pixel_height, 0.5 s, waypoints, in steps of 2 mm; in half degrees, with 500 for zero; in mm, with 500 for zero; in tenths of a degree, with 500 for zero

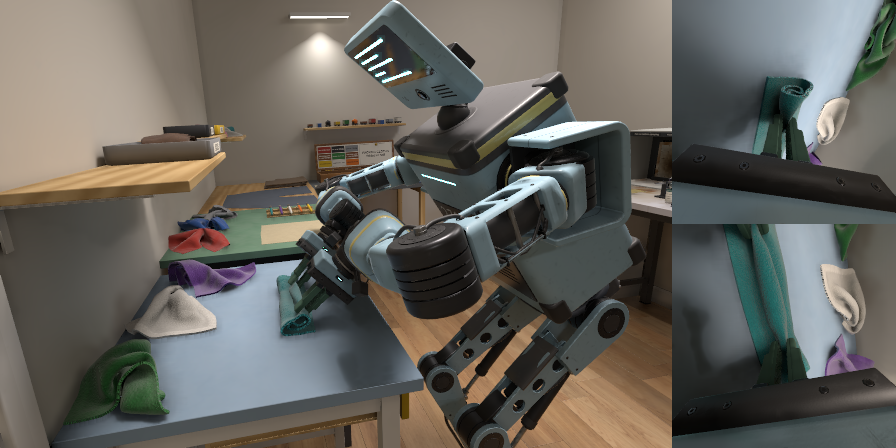R -118 372 885, -65 68 -35, -68 -72 -14, 9. L -88 372 744, -72 69 -3, -68 -72 -14, 7. Base. Camera 1162, -1 25 97, 100 5 0

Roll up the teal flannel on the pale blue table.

R294282394501500502516 L301308395499500501515
